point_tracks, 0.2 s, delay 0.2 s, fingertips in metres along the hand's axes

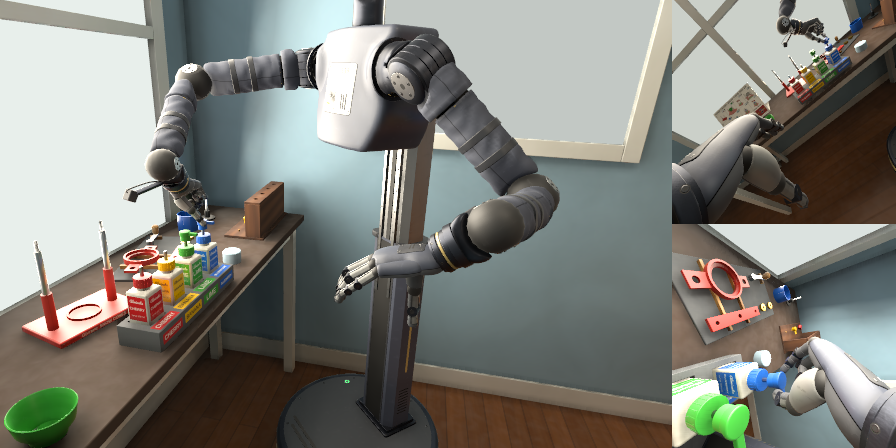R -366 -11 1152, 41 77 49, -39 -34 86, 17, tips 12 26 124, 15 70 125, 7 45 62, -10 43 56, -22 42 51. L 68 130 684, -29 87 39, 91 38 -17, 96, tips 15 12 123, 21 -106 124, 4 -106 125, -13 -107 122, -28 -104 102. Base. Camera 1362, 4 -94 -33
0: (172.5, 182.6, 1.093)
1: (200.1, 221.1, 1.136)
2: (198.4, 216.7, 1.167)
3 thumb: (0.012, 0.026, 0.124)
4 index: (0.015, 0.070, 0.125)
5 middle: (0.007, 0.045, 0.062)
6 ring: (-0.010, 0.043, 0.056)
7 little: (-0.022, 0.042, 0.051)
10: (403.9, 239.5, 0.637)
11: (411.8, 319.0, 0.674)
12: (344.5, 289.4, 0.694)
13 thumb: (0.015, 0.012, 0.123)
14 index: (0.021, -0.106, 0.124)
15 middle: (0.004, -0.106, 0.125)
16 ring: (-0.013, -0.107, 0.122)
17 little: (-0.028, -0.104, 0.102)
base: (0.000, 0.000, 0.000)

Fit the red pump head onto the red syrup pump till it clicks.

0: (172.3, 180.7, 1.091)
1: (200.0, 219.4, 1.134)
2: (198.3, 214.9, 1.166)
3 thumb: (0.014, 0.024, 0.124)
4 index: (0.015, 0.069, 0.125)
5 middle: (0.006, 0.043, 0.072)
6 ring: (-0.010, 0.041, 0.064)
7 little: (-0.022, 0.040, 0.057)
10: (403.9, 239.6, 0.637)
11: (411.8, 319.0, 0.674)
12: (344.5, 289.4, 0.694)
